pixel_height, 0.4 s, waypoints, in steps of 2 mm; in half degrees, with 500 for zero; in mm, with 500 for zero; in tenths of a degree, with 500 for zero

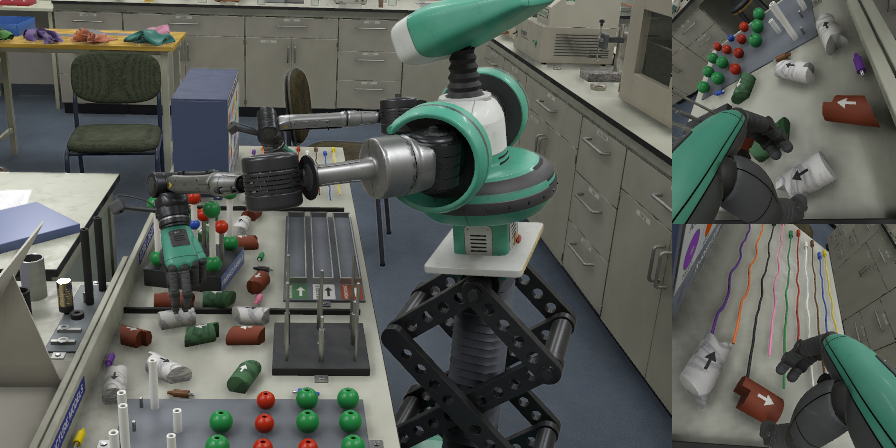R -142 703 2137, 0 100 0, 26 0 97, 50, tips 15 14 124, 24 80 125, 6 80 125, -10 41 66, -21 39 59. L -282 708 1436, 0 100 0, -39 0 92, 46, tips 15 -16 124, 24 -77 125, 6 -77 125, -10 -40 66, -21 -39 60. Base. Camera 1562, 1 36 93, 100 -3 0

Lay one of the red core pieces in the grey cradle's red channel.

R274183429500500500501t500499500i500500500m500500500r500500500l500500500 L176311413499500501499t500499500i500501500m501500500r500500500l500500500 B500500500
